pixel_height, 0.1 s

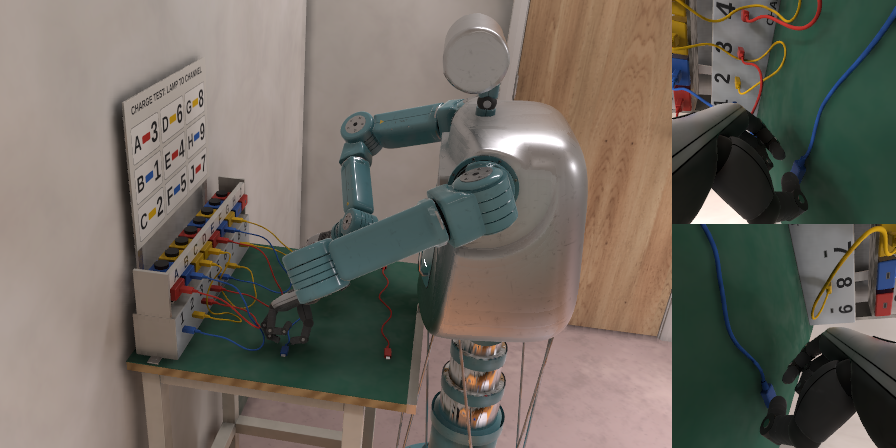R 13 830 1495, 15 82 55, -96 0 27, 10, tips 18 30 106, 18 65 108, 6 43 74. L -66 832 1131, -7 82 -57, 99 0 -11, 10, tips 18 -29 106, 17 -65 108, 6 -43 74. Base. Camera 847, 2 43 90, 100 -5 0

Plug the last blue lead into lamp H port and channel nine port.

R324265004500500500499t500500500i500500501m500500500 L284350003500500500501t500500500i500500500m500500500
